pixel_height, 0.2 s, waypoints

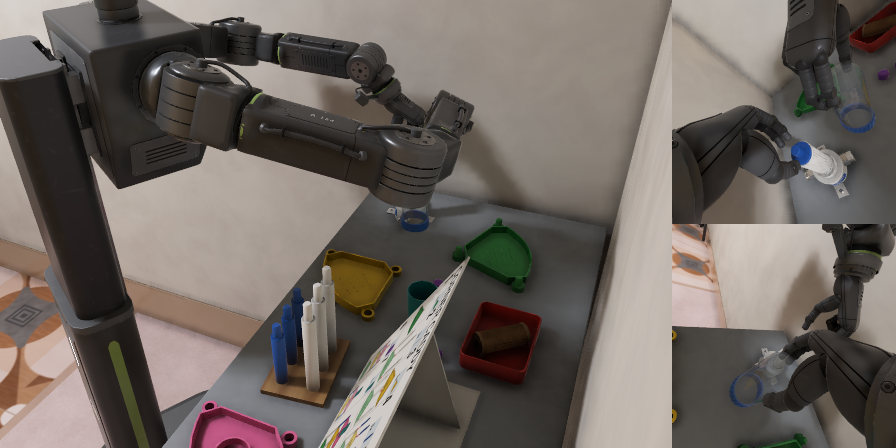R 147 641 1124, 0 100 0, -27 0 96, 50, tips 13 8 104, 20 71 105, 6 71 105, -8 35 48, -18 34 43. L 140 631 1242, 0 100 0, -96 0 27, 27, tips 13 -20 104, 20 -60 105, 5 -58 105, -9 -35 48, -19 -34 45. Base. Camera 810, -2 55 83, 100 3 0

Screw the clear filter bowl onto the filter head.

R418147230500487500485t501522496i499491500m500488498r499501499l500501499 L386132204500500500506t500503501i500497501m500497501r500501503l500500503 B500500500
